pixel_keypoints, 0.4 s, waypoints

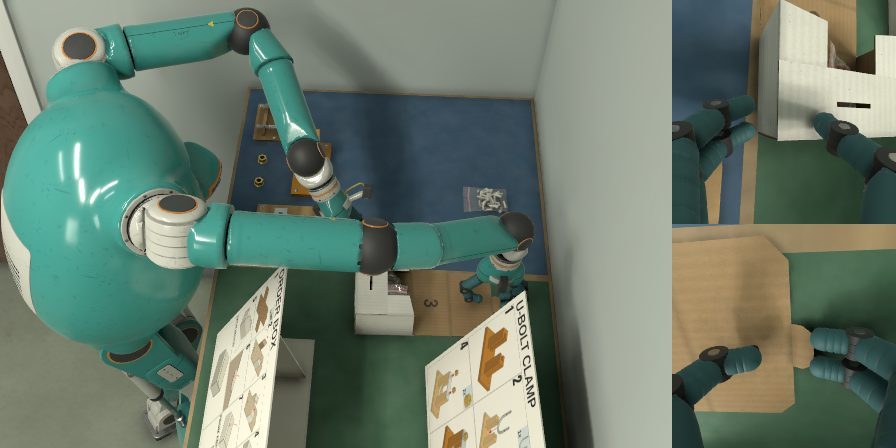R 309 158 1860, -7 62 78, 100 7 3, 34, tips 0 -25 129, 12 26 132, -12 26 132. L 53 54 1857, 47 77 43, -6 52 -85, 45, tips 0 32 145, 12 -30 147, -12 -31 147. Base. Camera 1557, 0 -63 -78

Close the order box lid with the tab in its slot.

R661562498636611498659614498t500500500i500492498m500493498 L497475503524553509525531502t500494500i500500500m500500501 B500500500
